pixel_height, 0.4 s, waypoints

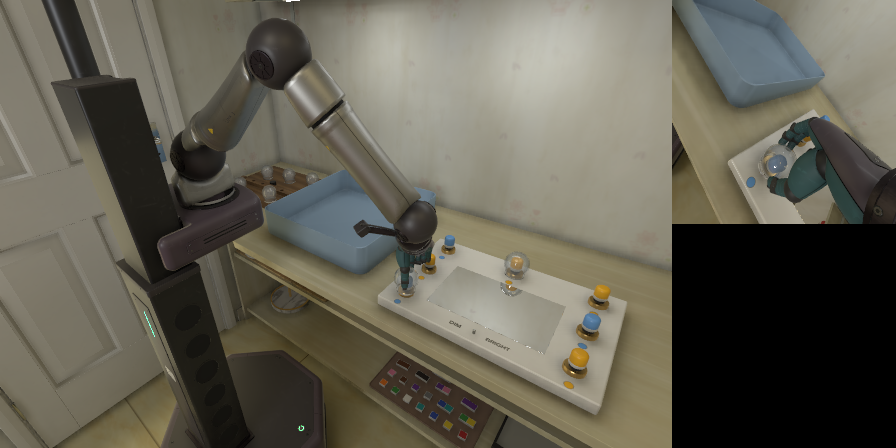R 135 524 666, 0 100 0, 23 0 97, 48, tips 16 16 124, 23 78 125, 6 78 125, -10 43 56, -22 42 51. Base. Camera 606, -3 49 87, 100 5 0

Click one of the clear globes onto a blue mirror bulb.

R406275079500500500485t502532491i499484497m500485496r500500500l500500500
